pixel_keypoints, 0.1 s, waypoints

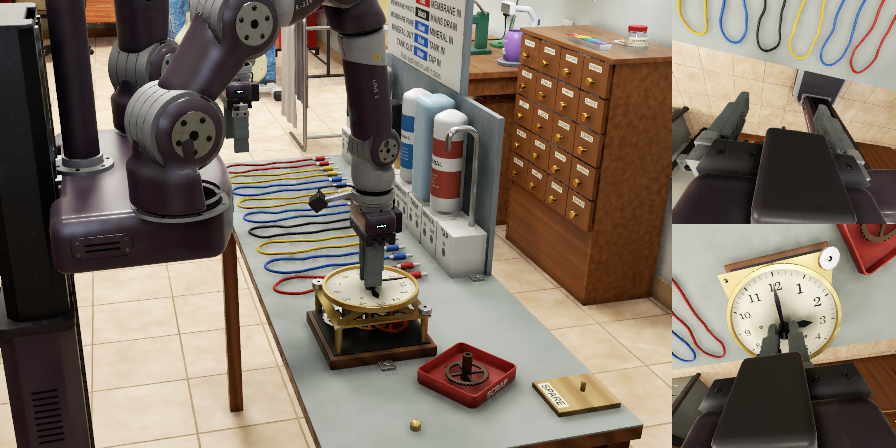R 57 85 1361, -1 93 38, 25 37 -89, 16. L -200 -171 1670, -1 93 37, 29 36 -89, 94. Base. Camera 711, 1 -93 -38

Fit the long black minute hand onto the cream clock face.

R535475500529567505539585495 L398284500406384500396361500 B500500500
